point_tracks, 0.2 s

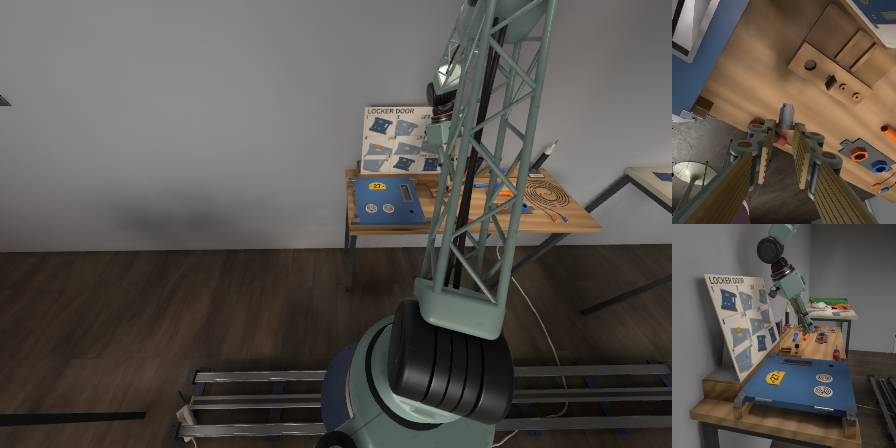R 491 -201 973, 30 85 43, 85 -45 28, 24. Base. Camera 774, 0 -64 -77
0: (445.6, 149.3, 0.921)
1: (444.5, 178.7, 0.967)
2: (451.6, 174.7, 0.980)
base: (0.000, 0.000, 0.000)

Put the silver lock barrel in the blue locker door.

0: (439.3, 152.7, 0.907)
1: (442.3, 181.5, 0.951)
2: (447.0, 176.6, 0.969)
